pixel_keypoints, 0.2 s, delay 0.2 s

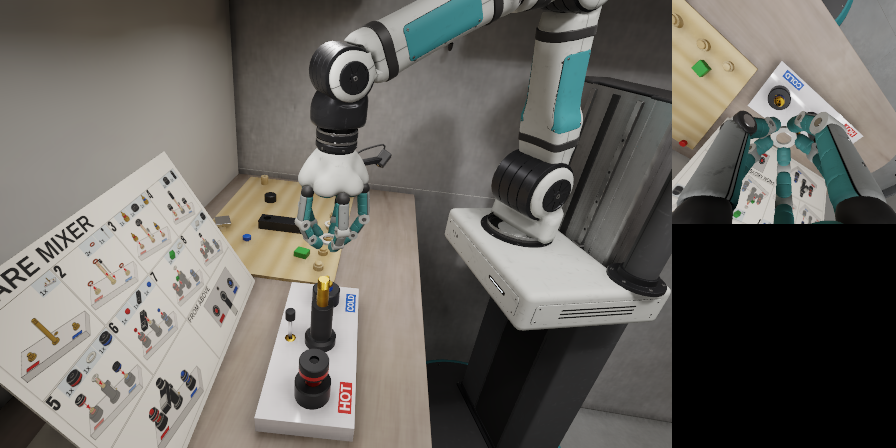R -10 20 638, -7 87 49, -31 45 -84, 26, tips 0 -20 147, 19 -6 146, 13 17 147, -13 18 147, -21 -6 146. Base. Camera 501, 7 -87 -48

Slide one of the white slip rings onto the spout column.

R494443370492548374485564389t500510495i489503495m491490494r509489493l512504494 B500500500
